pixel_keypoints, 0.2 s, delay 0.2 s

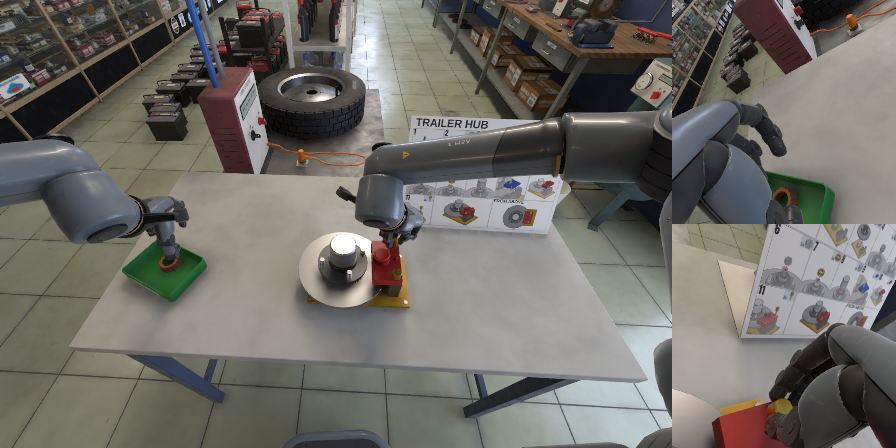R 134 36 648, -2 67 75, 76 -48 44, 10, tips 16 34 123, 25 60 124, 6 61 124, -13 42 57. L -320 29 564, 0 65 76, 29 73 -62, 29, tips 18 -16 108, 27 -78 109, 6 -44 75, -13 -40 66. Head -2 49. Camera 1480, 0 -66 -75

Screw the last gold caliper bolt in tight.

R566466504552521516560522492t503525491i499488496m500488495r500499501 L313456500342536497343505503t500501500i500500500m500500500r500500500
